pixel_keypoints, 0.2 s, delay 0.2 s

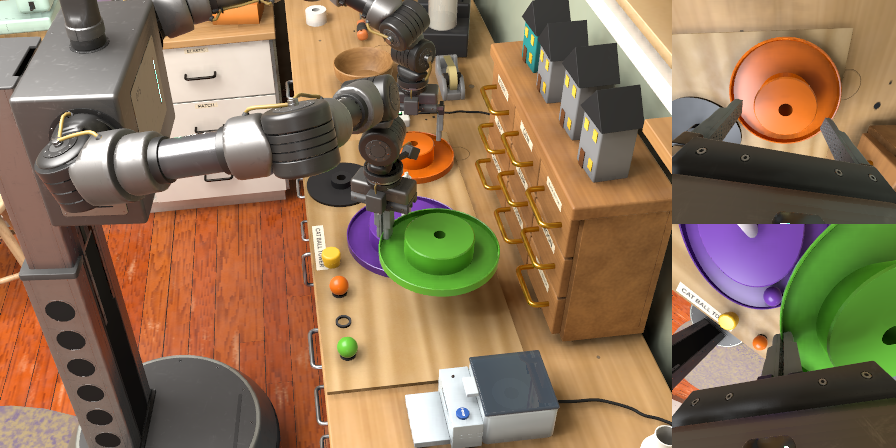R 91 13 1542, 5 76 65, 90 25 -37, 3. L 176 -209 1899, 5 76 64, 98 7 -16, 110. Base. Camera 2020, -5 -76 -65

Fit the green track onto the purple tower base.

R523348512521427509530428513 L575296500 B500500500
